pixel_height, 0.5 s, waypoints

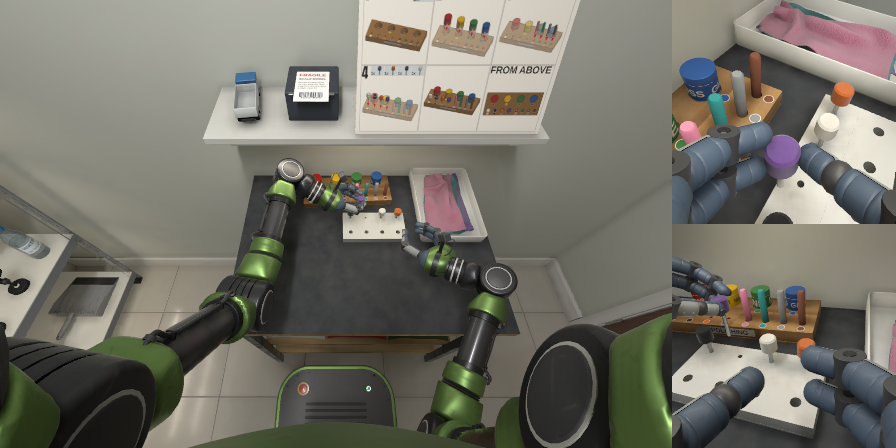R 213 661 398, -33 31 89, 94 0 34, 22, tips 0 -21 146, 12 19 147, -12 19 147. L 72 683 526, 77 54 35, 42 0 -91, 16, tips 0 17 145, 12 -16 147, -12 -17 147. Base. Head 0 57. Camera 787, 0 84 54, 100 0 0

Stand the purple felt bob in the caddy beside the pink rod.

R412230126500500500501t500500500i500500500m500500500 L345190104499469502486t500495498i500504499m500505498 B500500500
